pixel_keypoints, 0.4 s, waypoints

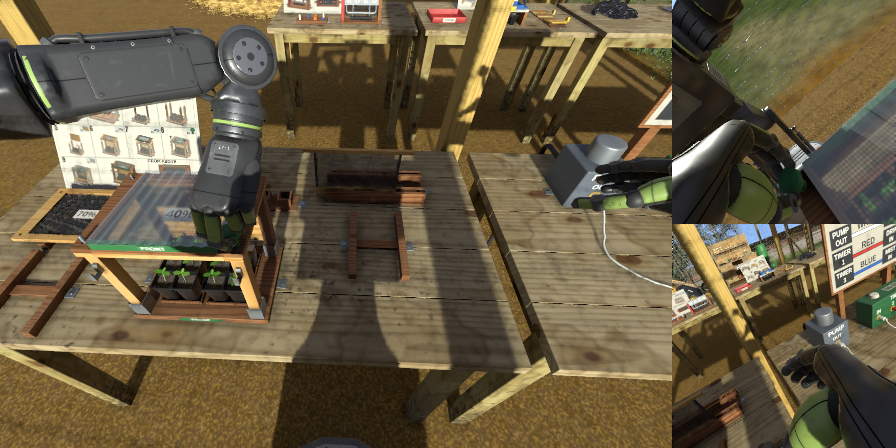R 376 -54 445, -55 -5 83, 73 -51 46, 79, tips 15 0 124, 21 94 125, 4 94 125, -12 93 122, -28 95 107. L -155 9 447, -4 66 75, 21 -73 65, 20, tips 14 -28 124, 23 -64 125, 6 -62 124, -10 -43 56, -22 -41 51. Base. Head 2 48. Camera 609, 0 -67 -74

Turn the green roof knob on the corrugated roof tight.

R876435500745469498769420502t500501500i500500500m501500500r500500500l500500500 L372410501401491507387527496t500505500i499495500m500495500r500501500l500500500 B500500500
